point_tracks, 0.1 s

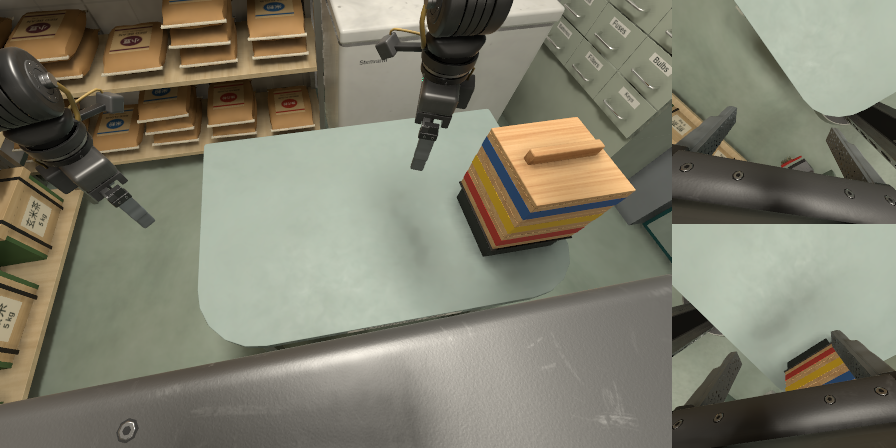R 147 -148 525, 0 49 87, 24 -85 47, 110. L -350 -40 511, 1 49 87, 77 55 -31, 110. Camera 687, 0 -49 -87
0: (442.8, 70.4, 0.420)
1: (417.0, 164.5, 0.494)
2: (425.6, 109.7, 0.555)
10: (67.3, 147.9, 0.406)
11: (145.8, 220.3, 0.490)
12: (101.7, 178.8, 0.531)

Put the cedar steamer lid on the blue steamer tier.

0: (439.2, 71.6, 0.421)
1: (413.2, 165.2, 0.495)
2: (423.1, 110.6, 0.556)
10: (67.1, 148.1, 0.406)
11: (145.7, 220.4, 0.490)
12: (101.7, 178.9, 0.531)
